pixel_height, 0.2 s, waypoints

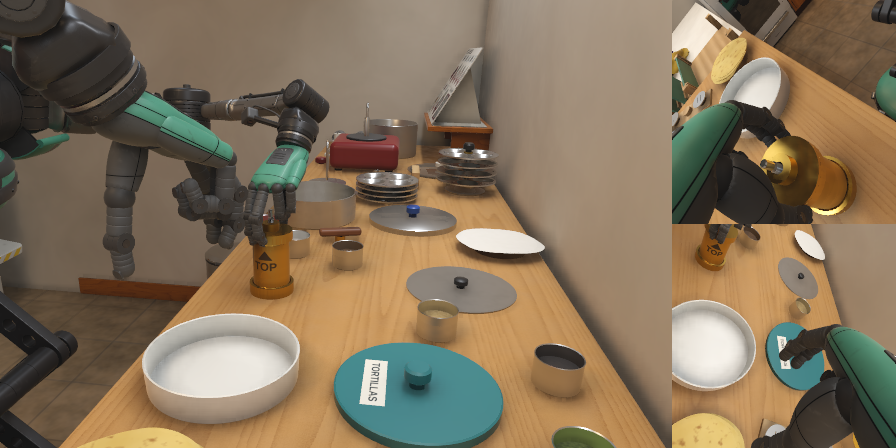R -133 160 419, -1 100 -1, 62 1 78, 80, tips 15 -1 124, 24 95 125, 6 95 125, -10 40 66, -21 39 59. L -100 278 807, 2 100 -1, 40 0 92, 64, tips 15 -8 124, 24 -86 125, 6 -87 125, -10 -41 57, -22 -41 51. Base. Camera 384, 1 31 95, 100 -2 0

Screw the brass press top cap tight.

R175245224500500500501t499500500i500500500r500500500l500500500 L268231103501591502485t502475498i499513499m500512498r500499499l500500500 B500500500
